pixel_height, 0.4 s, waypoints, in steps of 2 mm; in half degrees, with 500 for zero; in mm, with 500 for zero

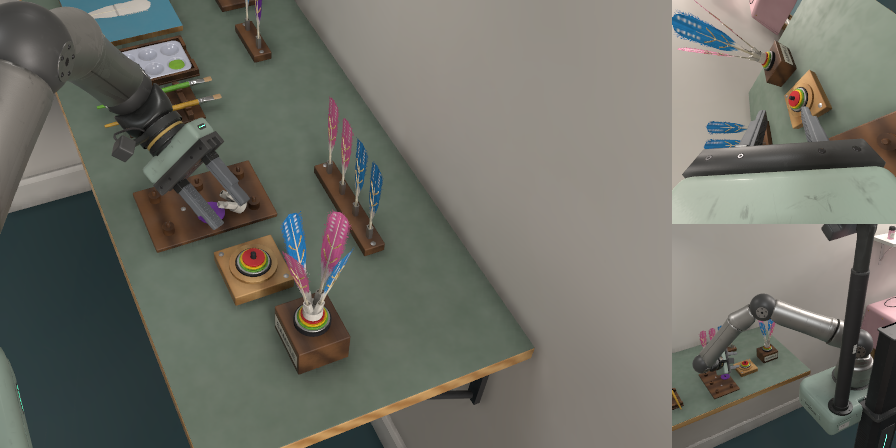R -104 963 844, 67 47 -57, -63 76 -12, 49. Camera 1873, 4 76 65, 100 -5 0

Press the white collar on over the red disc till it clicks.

R219196455459430518500
